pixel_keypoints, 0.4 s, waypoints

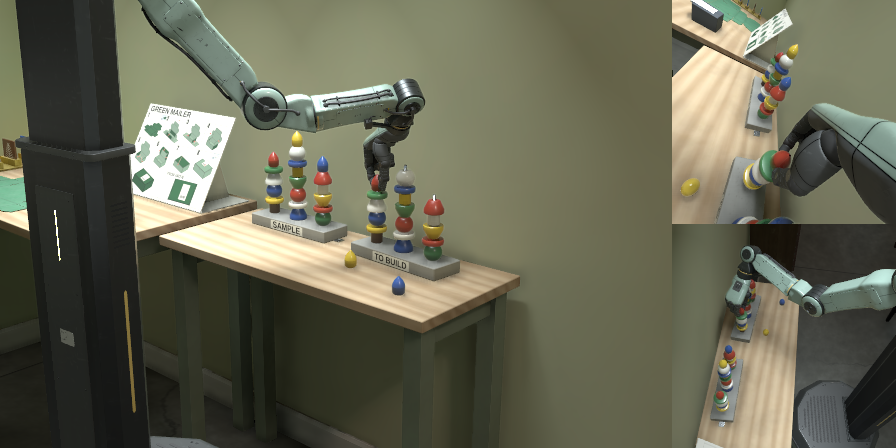R 105 -106 2279, 0 96 27, -37 -25 89, 12, tips 18 34 148, 21 76 149, 8 52 85, -13 48 75. Camera 738, 0 -96 -28

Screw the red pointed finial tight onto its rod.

R541367500539437502541435498t506526492i504476492m500500493r500501495
